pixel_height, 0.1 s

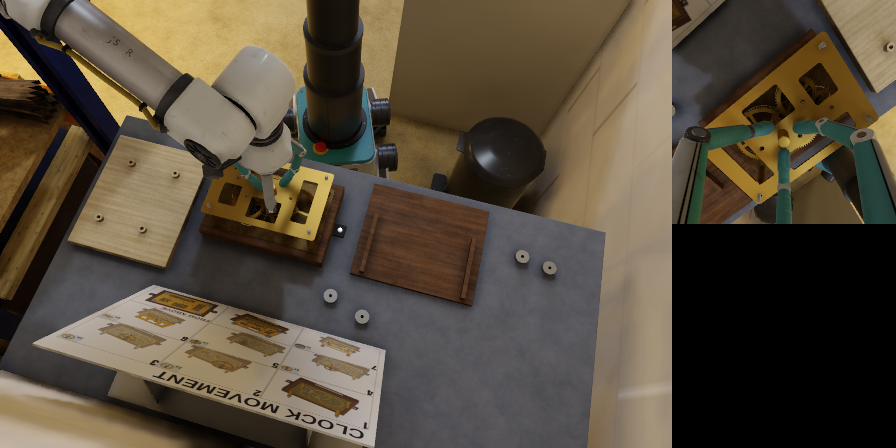R -110 785 385, -5 100 5, -11 -5 99, 28, tips 0 -20 199, 16 9 200, -20 11 200. Base. Camera 872, 0 93 38, 100 0 0

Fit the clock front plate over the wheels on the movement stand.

R269184106500500500500t500501500i500501500m500499500 B500500500
